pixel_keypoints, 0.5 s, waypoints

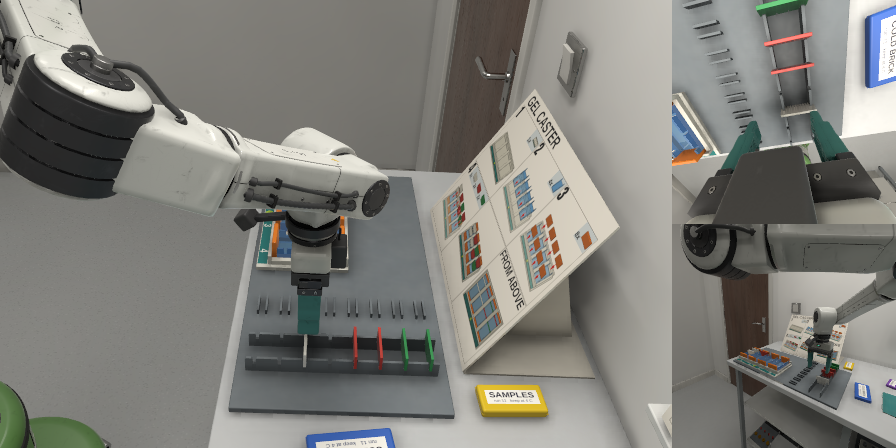R -37 113 921, -5 82 57, 0 57 -82, 72. Base. Camera 707, 5 -82 -57

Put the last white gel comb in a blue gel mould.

R471550491470620492468688491 B500500500
